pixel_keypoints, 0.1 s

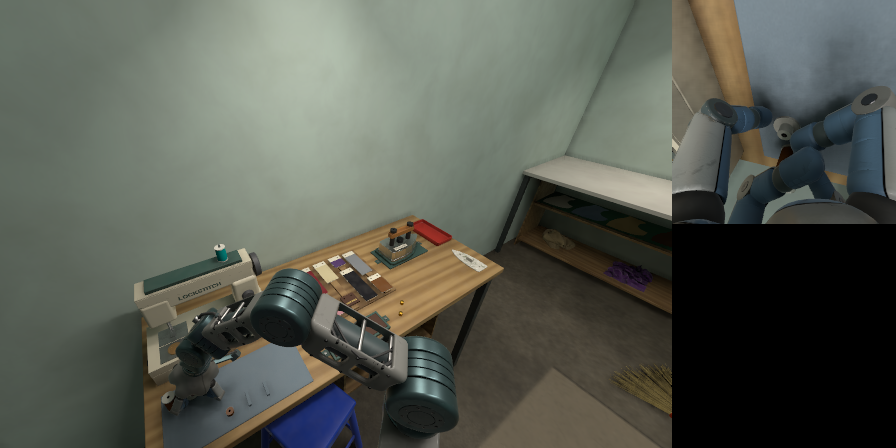R -393 454 737, -37 74 56, -22 52 -82, 40, tips 0 -30 157, 21 0 124, 0 29 158, 23 0 98. Base. Camera 804, 0 -84 -54

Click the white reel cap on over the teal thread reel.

R359718500360737486351757514t500515500i500500501m500488500r500500500 B500500500
